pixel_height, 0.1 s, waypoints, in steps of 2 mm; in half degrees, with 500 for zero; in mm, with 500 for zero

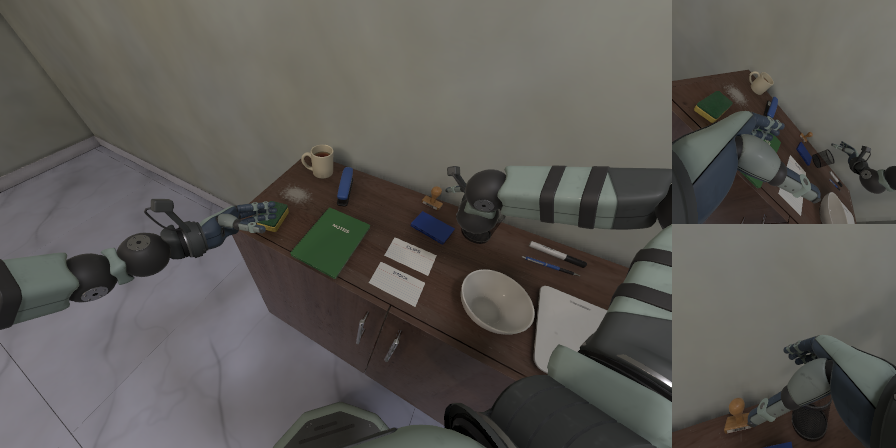R 333 429 507, -10 58 81, 94 -21 27, 81, tips 13 -10 103, 18 89 104, 3 90 105, -11 90 102. L -135 370 338, 100 -2 4, 3 -37 -93, 81, tips 13 10 103, 18 -89 104, 3 -89 105, -11 -90 102. Camera 1396, 0 76 65, 100 0 0

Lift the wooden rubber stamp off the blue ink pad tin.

R467182483500499500500 L265216513500500500500
